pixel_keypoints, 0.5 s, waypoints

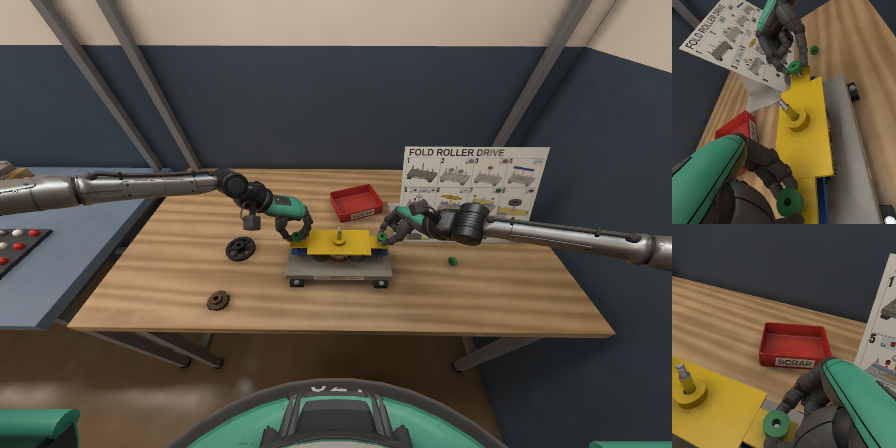R 129 33 599, -52 59 62, -6 -74 67, 12, tips 16 28 124, 16 65 126, 6 45 62, -10 43 56, -22 42 51. L -106 30 601, 1 68 73, -91 31 -27, 20, tips 15 -28 124, 24 -63 125, 6 -62 125, -10 -43 56, -22 -42 51. Base. Head 0 47. Camera 605, 0 -66 -75

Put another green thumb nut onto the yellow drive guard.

R580477503547523509546514496t501517495i502482494m500500500r500500500l501499501 L453466505456519507465515500t502482495i498511497m500507498r500500500l500500500 B500500500 E500499
